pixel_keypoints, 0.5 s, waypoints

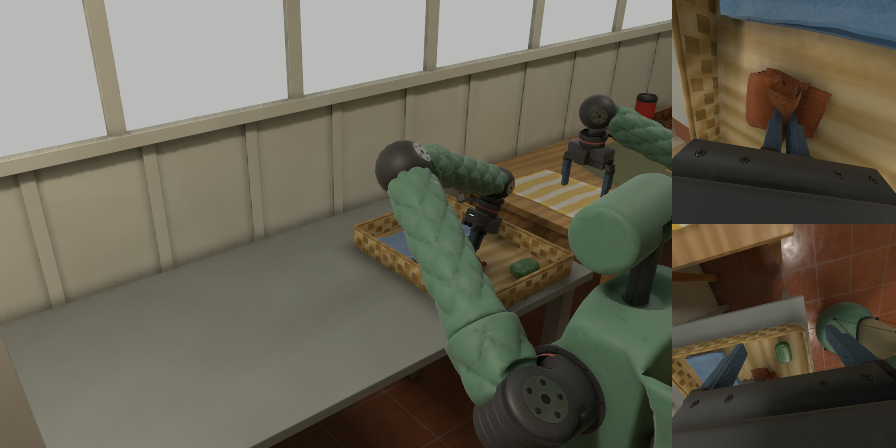R 663 -97 1703, 1 89 45, 58 36 -73, 110. L 369 81 1762, -33 92 19, 74 13 65, 7. Base. Camera 932, -2 -89 -46

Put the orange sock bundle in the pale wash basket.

R753381500725433500767456500 L649476498640538505627536493 B500500500
